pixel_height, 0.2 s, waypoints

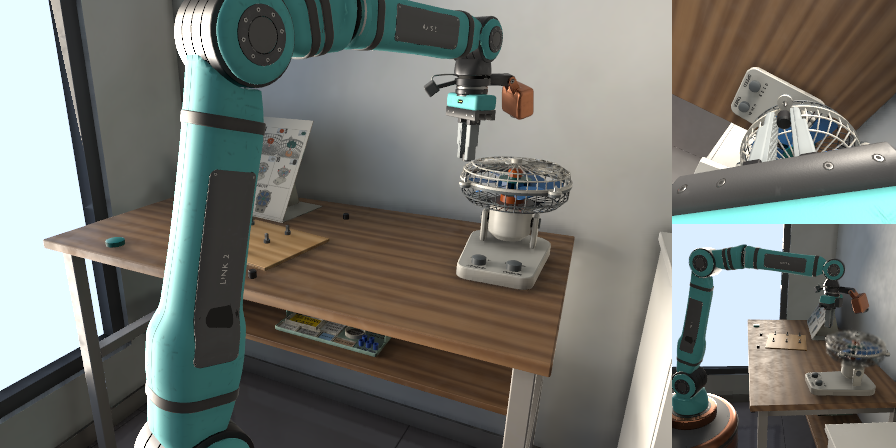R 273 194 1048, 0 100 -1, -31 1 95, 17. Base. Camera 441, 0 32 95, 100 0 0

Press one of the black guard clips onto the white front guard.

R465160230500500500483 B500500500
